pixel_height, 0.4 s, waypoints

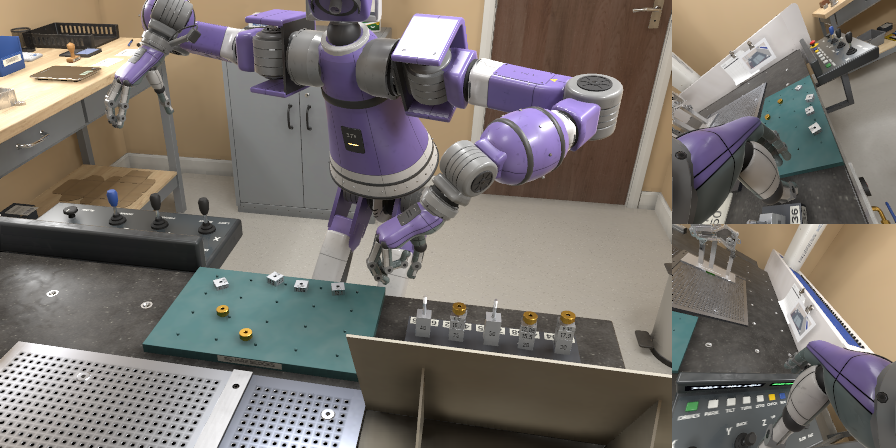R -409 422 1243, 0 100 0, -73 0 -68, 96, tips 15 -12 123, 21 106 124, 4 106 125, -13 107 122. L 99 592 891, 1 100 0, 99 -1 13, 32, tips 15 -23 125, 24 -70 125, 6 -70 125, -10 -40 66. Camera 695, -1 48 87, 100 1 0

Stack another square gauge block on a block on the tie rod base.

R143114272 L316265079499445501501t500500500i500499500m500500500r500500500
